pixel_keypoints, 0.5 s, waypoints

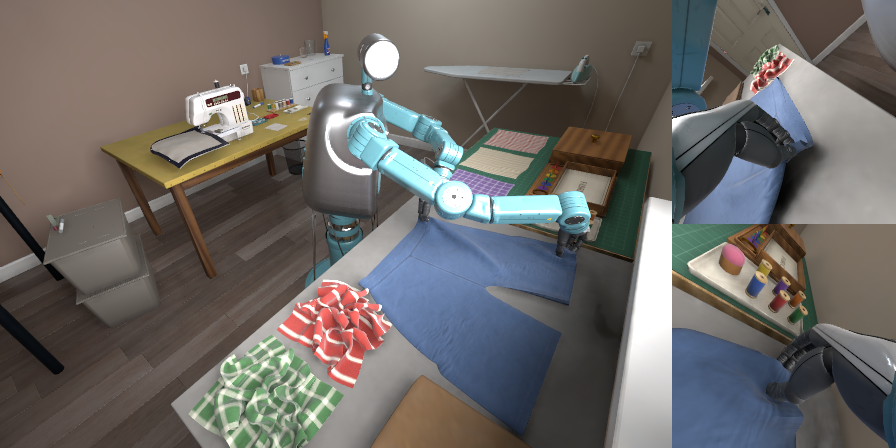R 685 79 952, 8 82 57, 87 -34 36, 33, tips 15 23 124, 21 70 125, 4 70 125. L 303 -24 1083, 2 85 53, 57 -45 69, 0, tips 16 -42 123, 21 -55 126, 4 -51 124. Base. Camera 1461, -7 -81 -58

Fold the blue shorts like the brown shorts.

R738491500723543506727539494t506545481i499471490m500484495 L592440500589486500586490500t505464479i498527486m501510495 B500500500
